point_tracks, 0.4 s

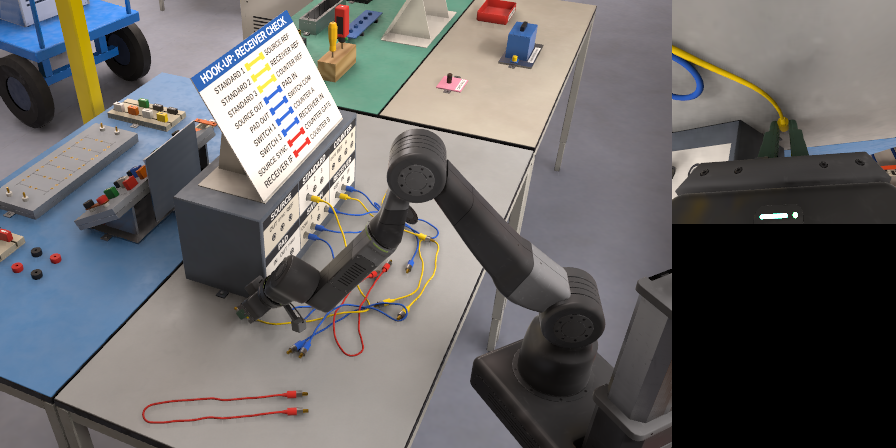R -202 194 1610, -53 38 75, -58 48 -66, 13. Camera 1136, 0 -80 -60
0: (269.6, 293.3, 1.519)
1: (249.5, 305.8, 1.621)
2: (239.6, 314.2, 1.599)

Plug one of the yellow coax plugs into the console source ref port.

0: (270.5, 288.2, 1.509)
1: (248.3, 302.7, 1.606)
2: (242.3, 307.8, 1.593)
